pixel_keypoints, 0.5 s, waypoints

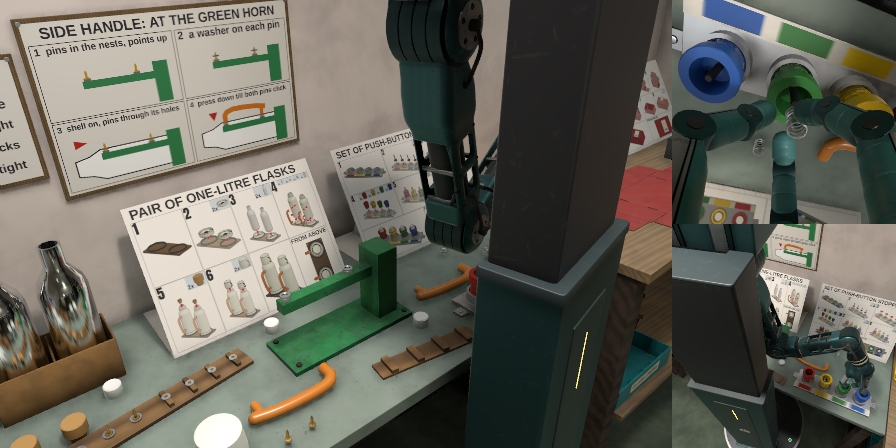R 440 9 1134, 5 90 44, -91 22 -36, 17, tips 0 -16 152, 15 9 152, -16 9 152. Base. Camera 1391, -5 -90 -44

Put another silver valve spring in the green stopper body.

R704435503702508502692513504t500499499i498499499m502499499 B500500500
